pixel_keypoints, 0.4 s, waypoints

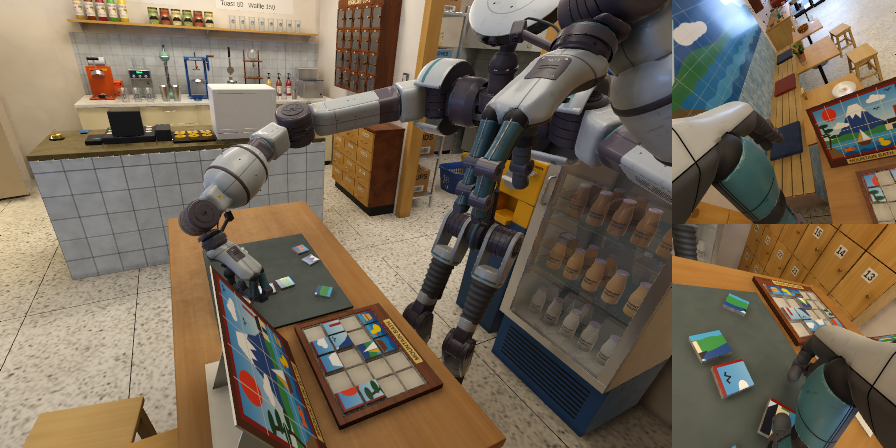R -239 200 944, -4 88 47, 88 25 -40, 29, tips 24 24 133, 24 92 135, 9 54 93. L 211 -46 453, -5 88 46, 75 -28 60, 119, tips 22 14 152, 30 -130 154, 6 -130 154. Base. Camera 666, 5 -88 -47

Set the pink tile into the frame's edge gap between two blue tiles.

R401555504400606503412613507t500500500i500500500m500500499 L688301499683431499633465499 B500500500
